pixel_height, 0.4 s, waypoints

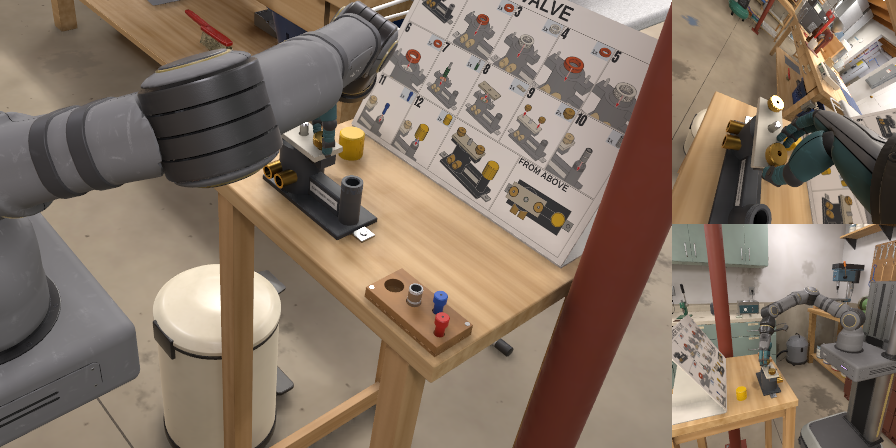R 26 542 877, -1 100 -1, -13 0 99, 38, tips 13 13 105, 20 65 106, 6 64 105. Base. Camera 644, 5 62 79, 100 -7 0

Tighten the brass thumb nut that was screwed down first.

R323137102500500499501t500500500i500500500m500500500 B500500500
